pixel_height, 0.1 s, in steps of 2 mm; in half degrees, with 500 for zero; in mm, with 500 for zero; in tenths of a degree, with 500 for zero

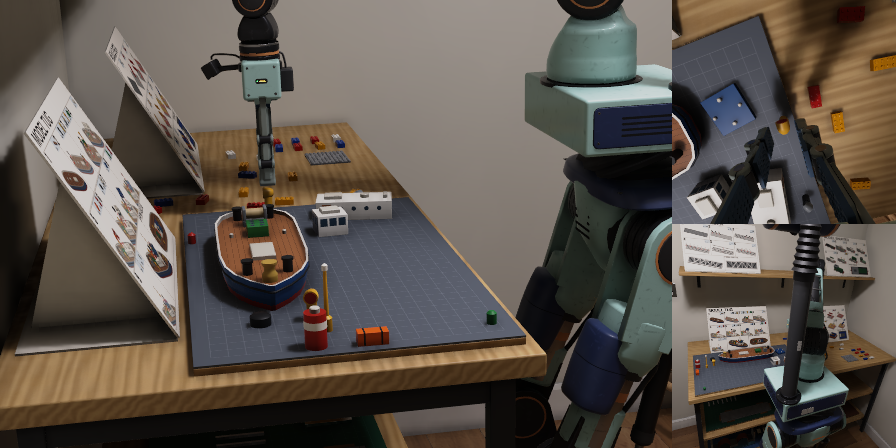R -130 420 1780, 0 100 0, -8 0 100, 30. Base. Camera 1321, -1 28 96, 100 4 0

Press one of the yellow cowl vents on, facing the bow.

R266172448500499500500 B500500500
